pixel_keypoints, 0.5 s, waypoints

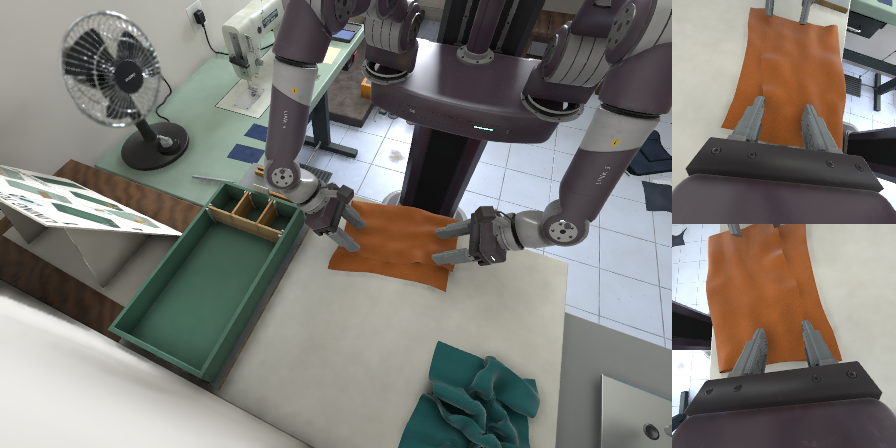R 43 24 722, 63 56 53, -27 81 -52, 50. L 223 46 698, -69 22 69, 27 -81 52, 53. Base. Camera 657, -4 -54 -84

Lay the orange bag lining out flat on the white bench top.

R483473524521499526513541523 L661519528605515523603558524
